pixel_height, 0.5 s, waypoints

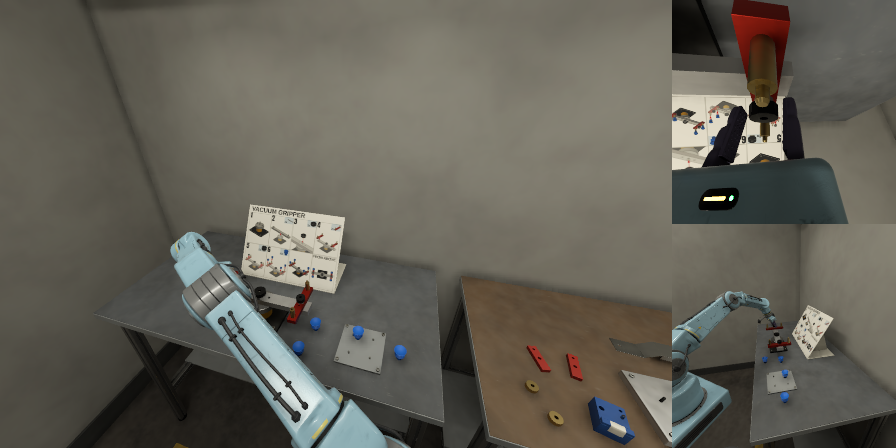R -422 617 688, -2 93 37, -100 1 -7, 44. Base. Camera 747, 0 50 87, 100 0 0

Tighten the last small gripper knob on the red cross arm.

R214282129499400501500 B500500500
